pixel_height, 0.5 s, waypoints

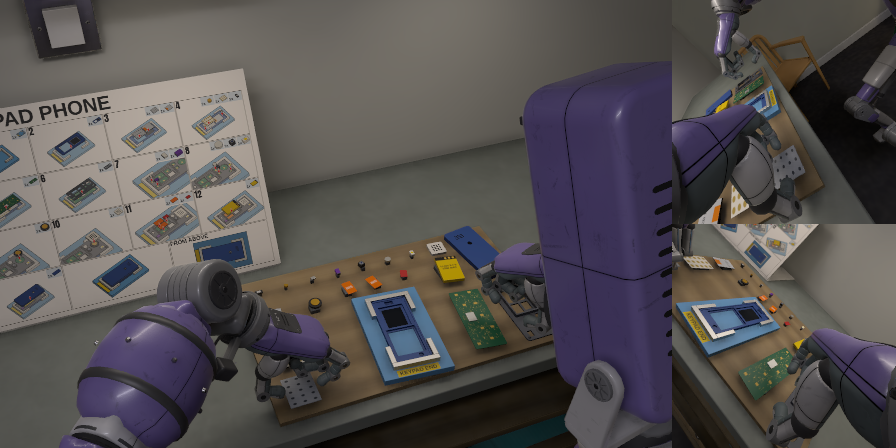R 241 716 685, 0 100 -1, -65 0 76, 26, tips 16 19 107, 16 75 108, 6 44 75, -10 40 66. L -41 745 579, 0 100 0, -94 0 -35, 25, tips 16 -19 106, 17 -75 108, 6 -43 74, -10 -41 66. Base. Camera 761, 0 63 78, 100 0 0

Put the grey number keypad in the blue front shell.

R510314046500500500499t500500500i500500500m500500500r500500500 L301394010500500500499t500500500i500500500m500500499r500500500 B500500500
